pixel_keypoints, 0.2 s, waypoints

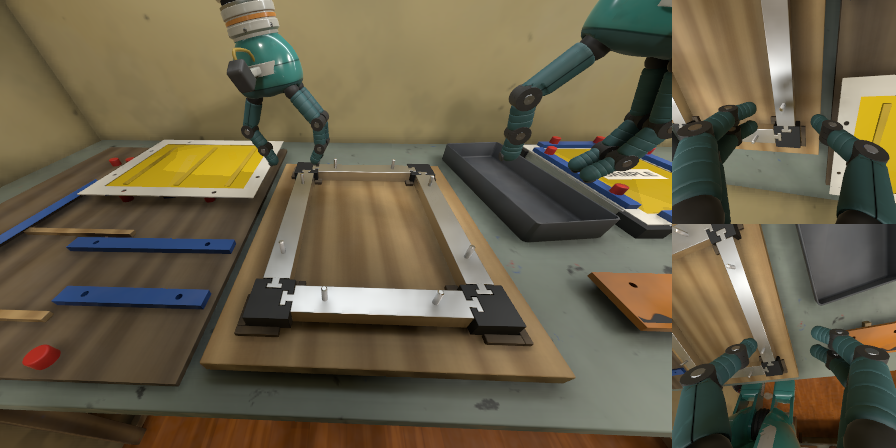R 230 -74 238, -11 73 67, 97 24 -9, 59, tips 0 -39 146, 12 38 147, -12 38 147. L -68 -112 359, 18 76 63, -97 2 25, 60, tips 0 39 145, 12 -38 146, -12 -38 146. Base. Head 12 41. Camera 247, 0 -75 -66

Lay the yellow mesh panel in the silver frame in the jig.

R716209732606385660673408667t500499500i500501500m500501500 L393257584407388567449378557t500500500i500500500m500499500 B500500500 E500500
